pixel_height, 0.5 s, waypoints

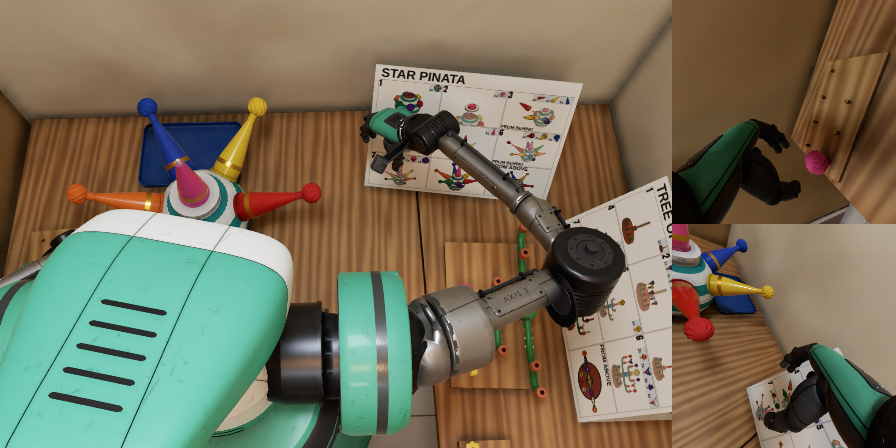R 88 1080 607, 1 100 0, -59 0 81, 70, tips 15 5 125, 23 89 126, 6 89 125, -10 40 66, -21 39 60. L -592 1201 329, -15 88 -45, 95 0 -31, 50, tips 15 -14 125, 23 -79 125, 6 -79 125, -10 -41 66, -21 -39 59. Base. Camera 1312, 0 92 38, 100 0 0

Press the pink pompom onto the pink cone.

R382150232500500500501t500500500i500500500m500499500r500500500l500500500 L053307069501500500496t500497500i500503500m500503500r500500500l500499499 B500500500
